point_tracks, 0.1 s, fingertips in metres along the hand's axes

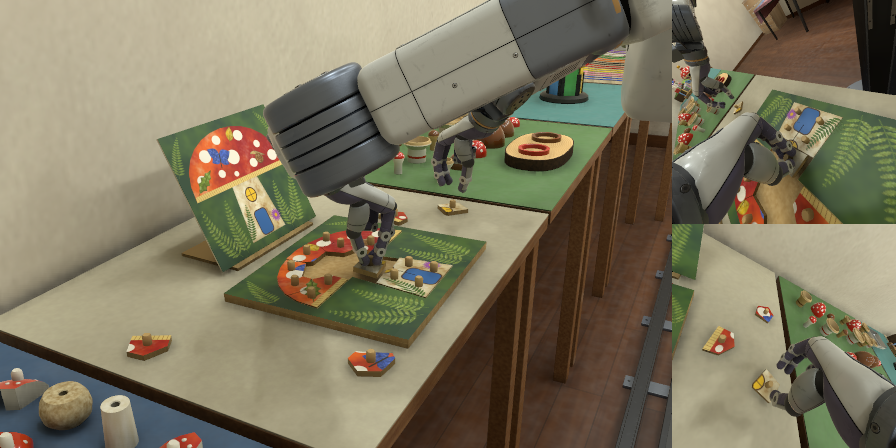R 223 -80 1294, 2 92 38, -51 -32 80, 33, tips 15 23 124, 24 71 125, 7 71 125, -10 40 66, -21 39 60. L 54 47 1035, 3 93 38, -84 22 -49, 3, tips 15 -34 124, 24 -50 126, 6 -55 125, -10 -41 60, -22 -40 55. Base. Camera 483, -2 -92 -38
0: (455.7, 118.4, 1.249)
1: (462.1, 184.6, 1.273)
2: (443.9, 177.1, 1.315)
3 thumb: (0.015, 0.023, 0.124)
4 index: (0.024, 0.071, 0.125)
5 middle: (0.007, 0.071, 0.125)
6 ring: (-0.010, 0.040, 0.066)
7 little: (-0.021, 0.039, 0.060)
10: (370.2, 178.9, 0.989)
11: (364.4, 256.2, 1.029)
12: (377.0, 252.5, 1.040)
13 thumb: (0.015, -0.034, 0.124)
14 index: (0.024, -0.050, 0.126)
15 middle: (0.006, -0.055, 0.125)
16 ring: (-0.010, -0.041, 0.060)
17 little: (-0.022, -0.040, 0.055)
base: (0.000, 0.000, 0.000)

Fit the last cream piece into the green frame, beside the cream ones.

0: (455.2, 128.6, 1.256)
1: (460.0, 193.5, 1.284)
2: (445.1, 187.1, 1.319)
3 thumb: (0.015, 0.028, 0.124)
4 index: (0.023, 0.067, 0.125)
5 middle: (0.007, 0.066, 0.125)
10: (369.6, 183.1, 0.991)
11: (364.6, 259.8, 1.031)
12: (375.6, 256.7, 1.041)
13 thumb: (0.016, -0.039, 0.123)
14 index: (0.023, -0.048, 0.125)
15 middle: (0.006, -0.052, 0.124)
17 little: (-0.021, -0.040, 0.055)
